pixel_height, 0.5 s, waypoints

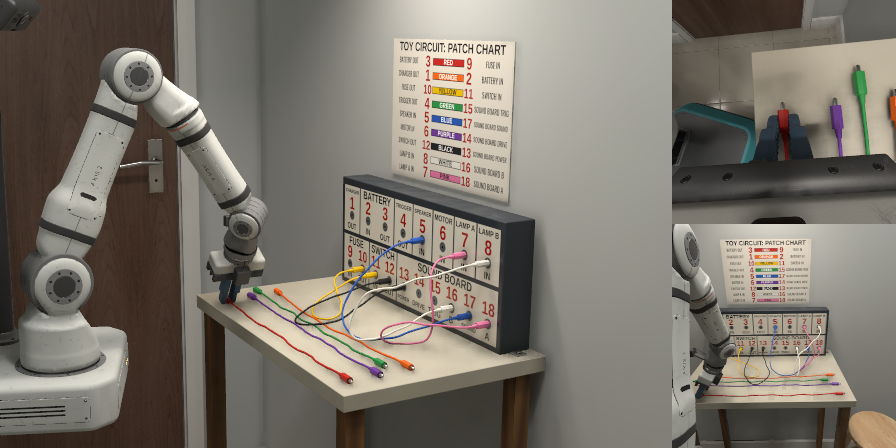R -230 576 2002, -25 86 44, 88 1 48, 11. Base. Camera 592, 0 20 98, 100 -1 0

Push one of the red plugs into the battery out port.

R235270073500535500489 B500500500
